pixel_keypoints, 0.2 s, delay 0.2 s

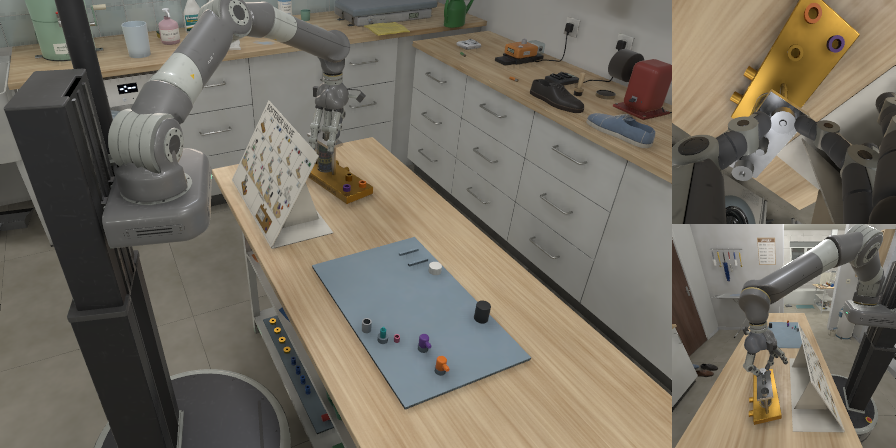R -9 -287 1763, 0 82 57, -37 53 -76, 24, tips 0 -26 176, 30 99 175, 0 21 178, -30 99 175. Base. Camera 936, 0 -82 -57

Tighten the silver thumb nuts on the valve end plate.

R496309497496357500497368494t500495500i500514491m500506500r500514491 B500500500
